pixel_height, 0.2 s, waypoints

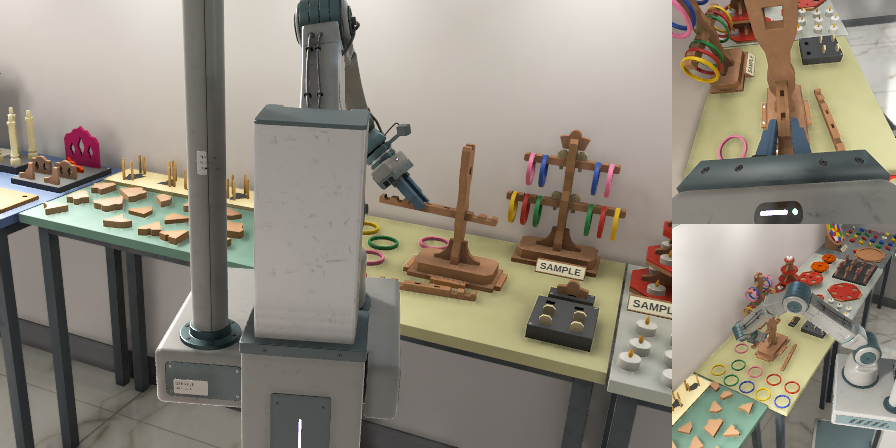R 211 535 1550, 68 67 -30, -40 0 -92, 18. Base. Camera 692, 1 36 93, 100 -4 0

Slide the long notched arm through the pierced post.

R433204156500500500498 B500500500
